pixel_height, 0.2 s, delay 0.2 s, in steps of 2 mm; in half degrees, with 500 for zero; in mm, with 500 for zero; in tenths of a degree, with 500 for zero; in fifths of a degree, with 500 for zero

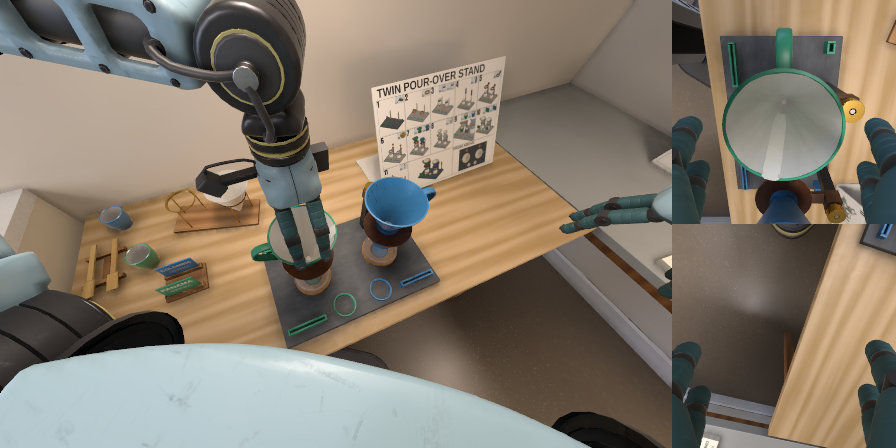R 432 320 158, 0 100 0, -63 0 77, 112, tips 19 -66 131, 19 66 132, -19 66 132, -19 -66 131. L -57 293 195, 0 100 0, -37 0 93, 112, tips 18 65 132, 19 -66 131, -19 -66 131, -19 66 131. Base. Head 12 57. Camera 1341, 0 84 54, 100 0 0

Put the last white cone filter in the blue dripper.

R620248510500500500499i500499500m500499500r500500500 L296212533500500500500t500500500i500500500m500500500r500500500 B500500500
